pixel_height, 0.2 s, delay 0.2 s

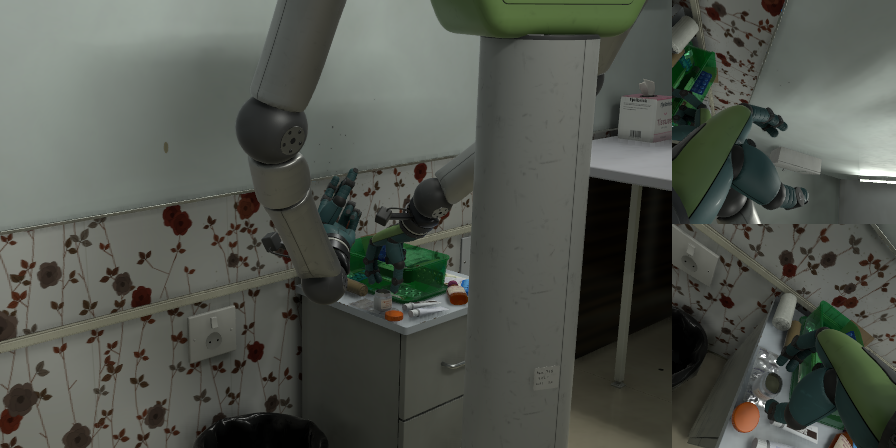R 99 544 1652, -4 100 4, -58 -6 81, 44, tips 15 17 124, 23 76 125, 6 76 125, -10 40 66, -21 39 60. L 19 313 1514, 38 -82 43, 24 -36 -90, 78, tips 15 -3 124, 24 -95 126, 6 -96 125, -10 -40 66, -22 -39 60. Camera 607, 0 25 97, 100 -1 0

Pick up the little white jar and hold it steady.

R383290043500499499500t500501500i500500500m500500500r499500500l500500500 L345179294500500500475t500490500i500515500m500515500r500500500l500500500
